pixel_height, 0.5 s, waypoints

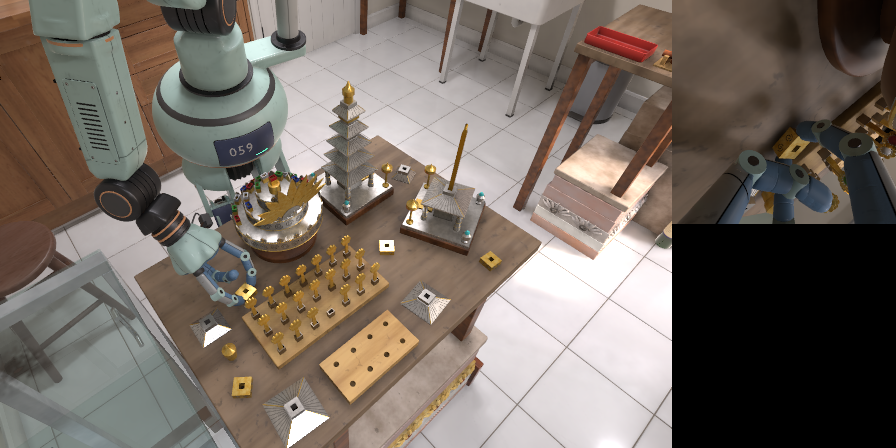R -198 643 400, 55 80 -23, 74 -60 -31, 34, tips 0 29 102, 20 11 148, -20 11 148. Base. Camera 655, -2 76 65, 100 3 0

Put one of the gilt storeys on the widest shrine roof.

R229257140522535506485t500500500i489499496m511498496 B500500500
